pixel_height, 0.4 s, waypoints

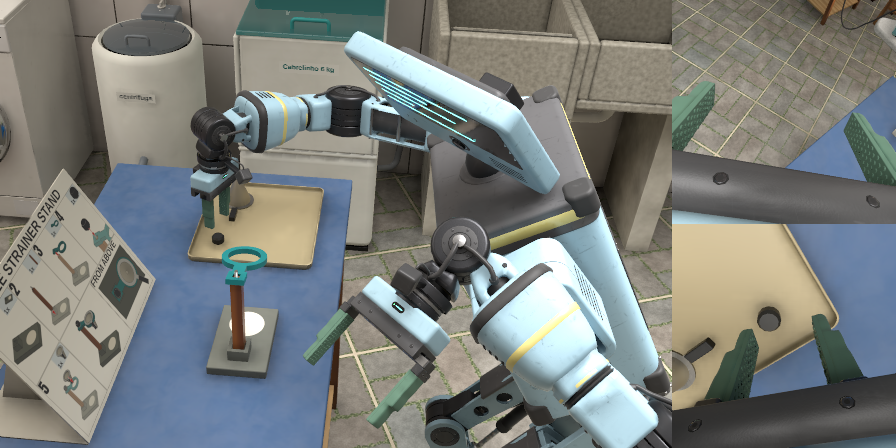R -220 998 1368, -1 100 -4, -44 -4 -90, 47. L 34 700 634, -65 56 -51, -62 1 79, 110. Base. Camera 1091, 2 59 80, 100 -3 0

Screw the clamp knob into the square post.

R216222058504488499500 L344383391 B500500500
